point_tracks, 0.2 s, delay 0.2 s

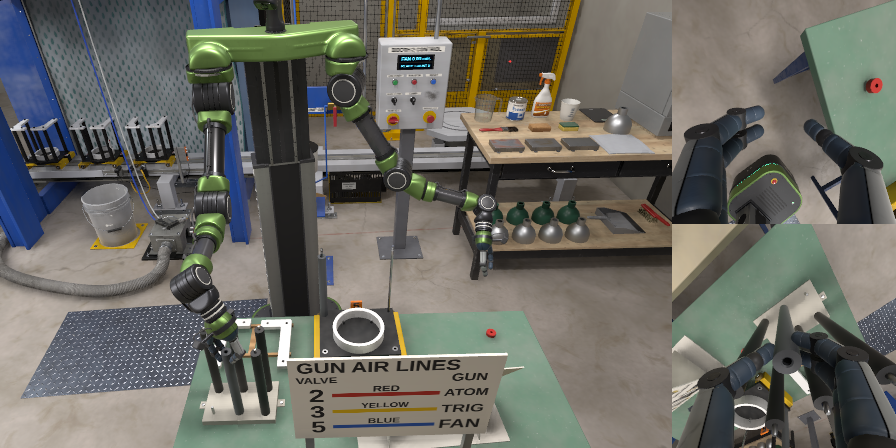R -282 345 1196, 1 82 57, -88 -27 40, 16, tips 0 -16 143, 12 16 145, -12 17 145. L 563 168 1721, 17 94 29, -42 34 -84, 43, tips 0 31 145, 12 -30 146, -12 -30 146. Base. Camera 1221, -2 -83 -56
0: (219.8, 323.4, 1.128)
1: (232.1, 358.3, 1.189)
2: (221.4, 353.1, 1.203)
3: (0.000, -0.016, 0.143)
4: (0.012, 0.016, 0.145)
5: (-0.012, 0.017, 0.145)
10: (482.7, 237.9, 1.686)
11: (484.0, 271.4, 1.694)
12: (486.5, 264.3, 1.748)
13: (0.000, 0.031, 0.145)
14: (0.012, -0.030, 0.146)
15: (-0.012, -0.030, 0.146)
base: (0.000, 0.000, 0.000)

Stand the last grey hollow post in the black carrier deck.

0: (215.5, 303.3, 1.089)
1: (226.5, 339.1, 1.154)
2: (219.8, 336.2, 1.162)
3: (0.000, -0.004, 0.139)
4: (0.012, 0.006, 0.142)
5: (-0.012, 0.006, 0.142)
10: (482.7, 237.9, 1.686)
11: (484.0, 271.4, 1.694)
12: (486.5, 264.2, 1.748)
